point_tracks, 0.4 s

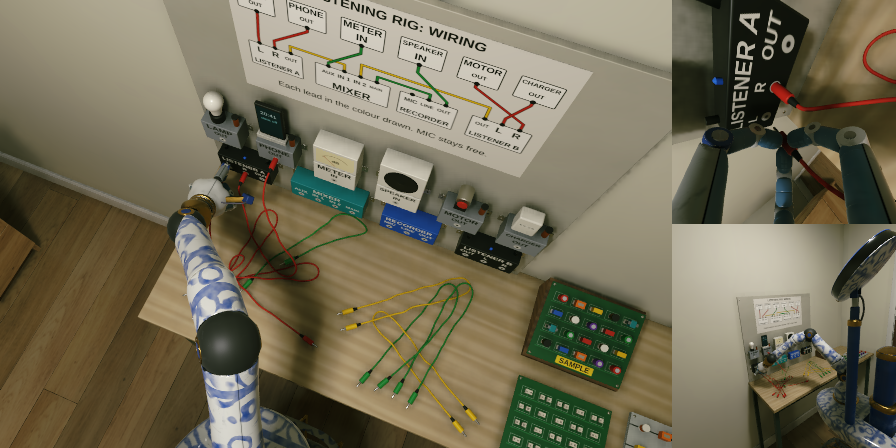R -267 -102 1304, 8 -43 90, -45 79 42, 9, tips 0 -11 131, 11 6 131, -11 7 131. Base. Camera 1282, 1 -38 -93
0: (205.7, 199.8, 1.196)
1: (222.8, 174.4, 1.298)
2: (218.4, 184.5, 1.310)
3: (0.000, -0.011, 0.131)
4: (0.011, 0.006, 0.131)
5: (-0.011, 0.007, 0.131)
base: (0.000, 0.000, 0.000)

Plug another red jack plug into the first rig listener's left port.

0: (205.0, 200.5, 1.199)
1: (222.9, 175.0, 1.300)
2: (219.9, 181.9, 1.309)
3: (0.000, -0.010, 0.131)
4: (-0.004, 0.004, 0.120)
5: (0.005, 0.004, 0.120)
